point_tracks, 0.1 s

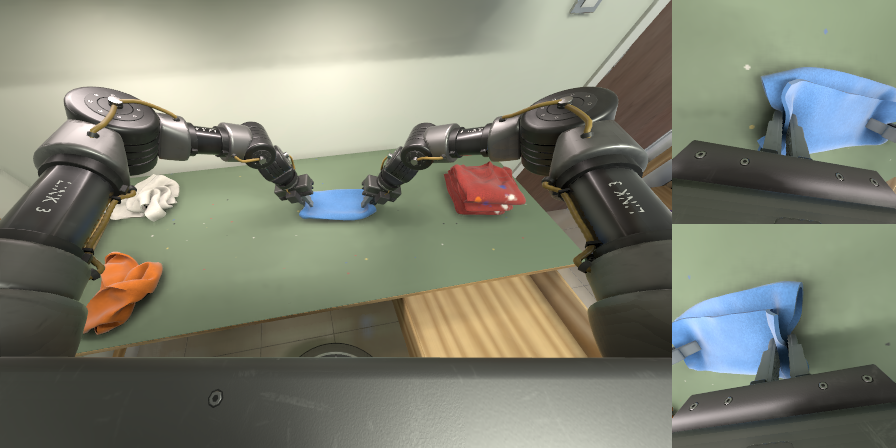R 106 -67 766, -34 43 84, 94 17 30, 13. L -95 -70 767, 34 43 83, 94 -15 -31, 7. Base. Head 0 54. Camera 1385, 0 -58 -81
0: (384.5, 183.2, 0.665)
1: (361.6, 202.5, 0.761)
2: (370.3, 204.4, 0.771)
10: (289.2, 182.1, 0.667)
11: (310.9, 201.9, 0.763)
12: (303.7, 203.3, 0.771)
base: (0.000, 0.000, 0.000)
head: (0.001, 0.951)

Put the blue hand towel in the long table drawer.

0: (385.7, 178.4, 0.649)
1: (363.1, 199.1, 0.745)
2: (370.2, 200.7, 0.753)
10: (288.0, 178.3, 0.650)
11: (310.0, 199.1, 0.746)
12: (303.3, 200.5, 0.754)
head: (0.003, 0.950)
